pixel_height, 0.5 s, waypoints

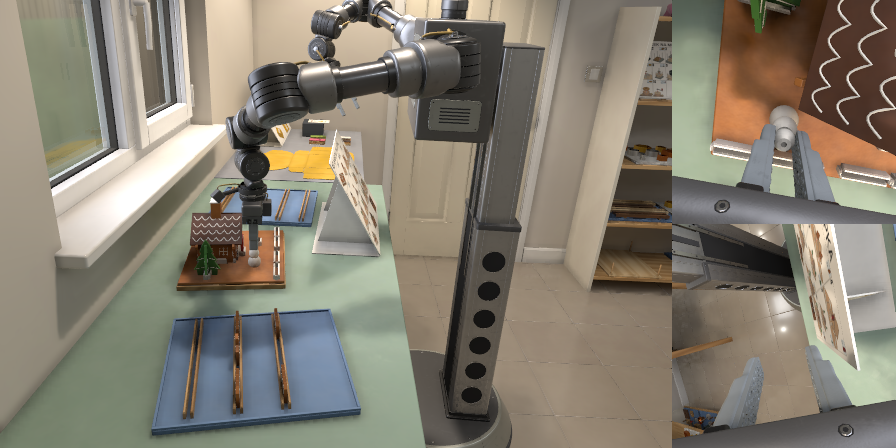R 54 295 1700, 46 84 -28, -87 49 4, 40. L -188 547 1186, 0 100 0, -10 0 100, 17. Base. Camera 636, 1 38 92, 100 -3 0

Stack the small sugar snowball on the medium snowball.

R348108341501500500500 L253242089500499501517
